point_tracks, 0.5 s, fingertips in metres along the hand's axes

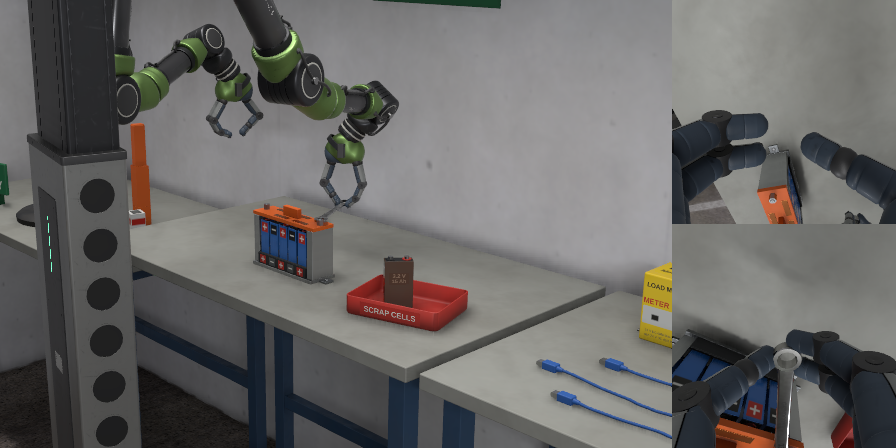R 17 -53 2279, -2 99 17, 98 6 -21, 8, tips 0 -13 144, 12 10 146, -12 13 145. L -242 -210 2410, 0 96 27, 91 -11 40, 22, tips 0 20 130, 12 -19 131, -12 -19 131. Base. Camera 708, 0 -96 -27
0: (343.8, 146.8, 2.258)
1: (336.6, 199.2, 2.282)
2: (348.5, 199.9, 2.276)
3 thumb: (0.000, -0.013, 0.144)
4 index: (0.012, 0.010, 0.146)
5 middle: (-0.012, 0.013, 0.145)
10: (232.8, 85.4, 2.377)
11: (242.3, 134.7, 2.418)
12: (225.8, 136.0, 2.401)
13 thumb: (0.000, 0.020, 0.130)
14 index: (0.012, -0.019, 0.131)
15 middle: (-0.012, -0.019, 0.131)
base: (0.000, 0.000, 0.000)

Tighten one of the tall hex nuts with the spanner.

0: (345.1, 148.0, 2.245)
1: (339.3, 200.8, 2.268)
2: (347.9, 201.3, 2.263)
3 thumb: (0.000, 0.012, 0.131)
4 index: (0.012, -0.004, 0.139)
5 middle: (-0.012, -0.011, 0.132)
10: (232.8, 85.4, 2.377)
11: (242.4, 134.7, 2.418)
12: (225.8, 136.0, 2.401)
